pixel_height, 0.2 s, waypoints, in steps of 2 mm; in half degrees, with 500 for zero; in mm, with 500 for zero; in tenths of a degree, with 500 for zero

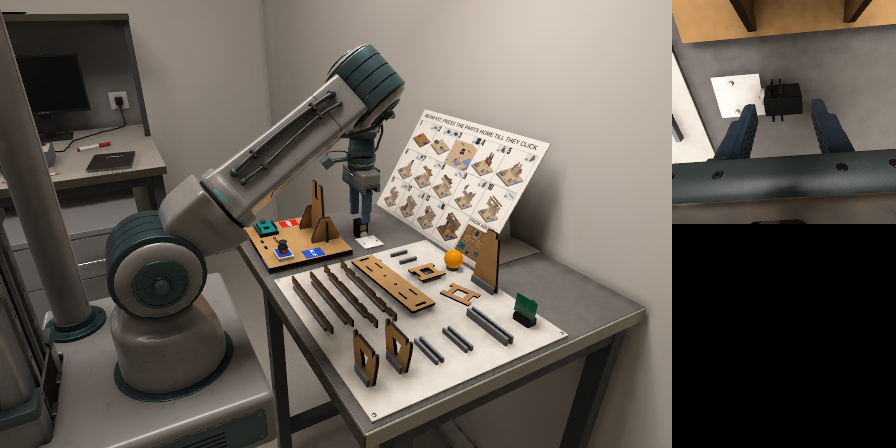R 56 448 1004, 0 100 0, -41 0 91, 50. Base. Camera 1370, 0 43 90, 100 1 0

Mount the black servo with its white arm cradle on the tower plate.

R359217455 B500500500
